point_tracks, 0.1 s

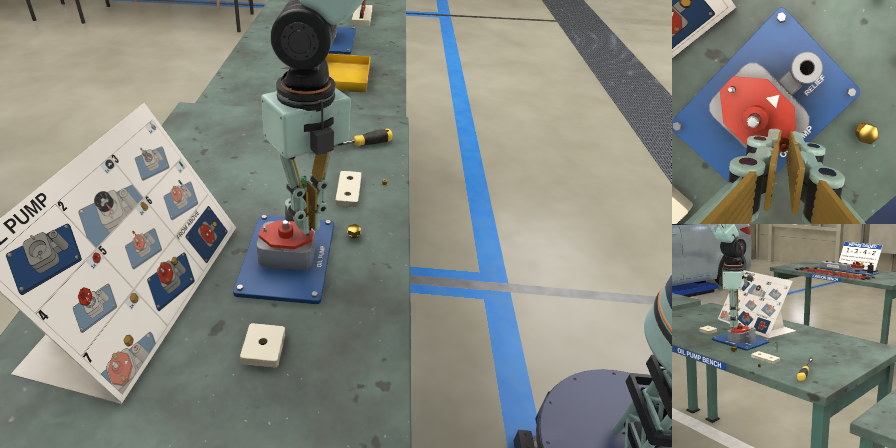R -52 -11 945, -2 78 63, 85 -31 42, 9. Camera 691, 2 -78 -63
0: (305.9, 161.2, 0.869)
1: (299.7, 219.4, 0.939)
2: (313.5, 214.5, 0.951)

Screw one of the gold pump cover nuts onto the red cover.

0: (305.9, 163.7, 0.872)
1: (301.9, 220.7, 0.944)
2: (311.4, 217.4, 0.952)
